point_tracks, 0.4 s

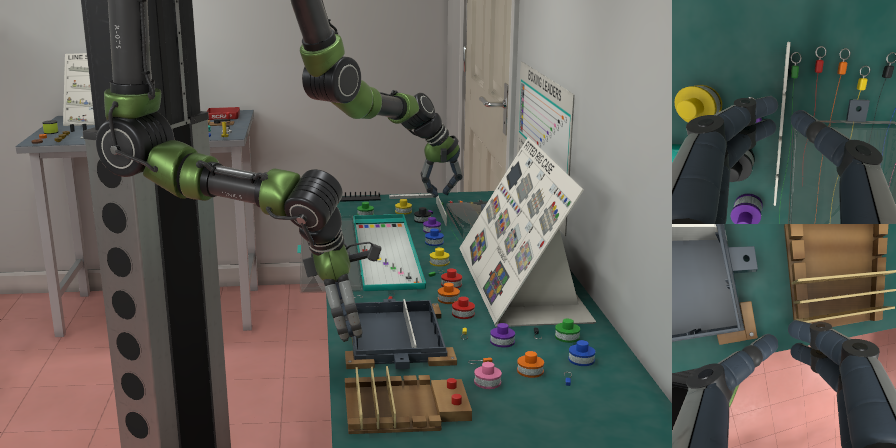R 23 175 1479, 26 96 5, -1 5 -100, 10, tips 0 -14 145, 12 12 146, -12 13 146. L 275 -91 2338, 2 87 50, 100 -3 0, 12, tips 0 15 145, 12 -14 147, -12 -14 147. Base. Camera 721, -3 -95 -32
0: (330.3, 258.3, 1.473)
1: (348.9, 326.1, 1.494)
2: (349.0, 329.1, 1.464)
3: (0.000, -0.014, 0.145)
4: (0.012, 0.012, 0.146)
5: (-0.012, 0.013, 0.146)
10: (441.1, 147.1, 2.278)
11: (445.4, 188.3, 2.338)
12: (433.3, 188.6, 2.338)
13: (0.000, 0.015, 0.145)
14: (0.012, -0.014, 0.147)
15: (-0.012, -0.014, 0.147)
base: (0.000, 0.000, 0.000)

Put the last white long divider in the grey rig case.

0: (342.2, 270.5, 1.430)
1: (356.7, 340.3, 1.455)
2: (346.9, 345.3, 1.430)
3: (0.000, -0.015, 0.145)
4: (0.012, 0.013, 0.147)
5: (-0.012, 0.013, 0.147)
10: (441.1, 147.1, 2.278)
11: (445.5, 188.2, 2.338)
12: (433.2, 188.6, 2.338)
13: (0.000, 0.016, 0.145)
